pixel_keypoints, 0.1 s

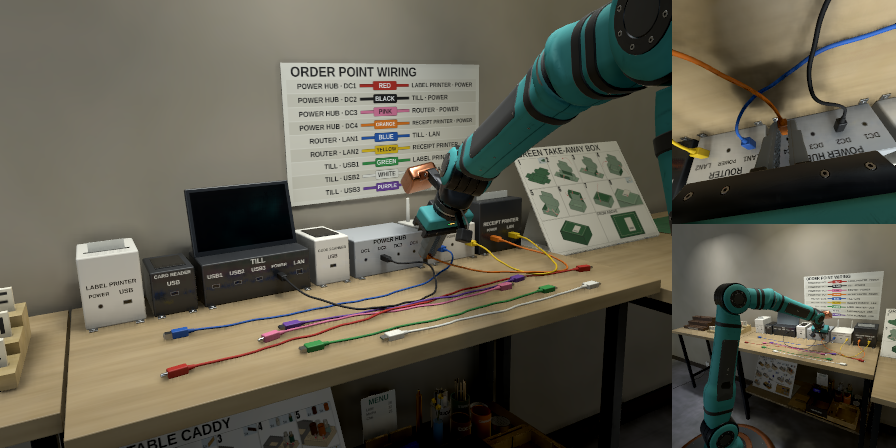R 200 59 1115, -21 71 67, -90 13 -42, 12. Camera 330, -5 -98 -19

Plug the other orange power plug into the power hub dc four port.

R605478515590536512582537516
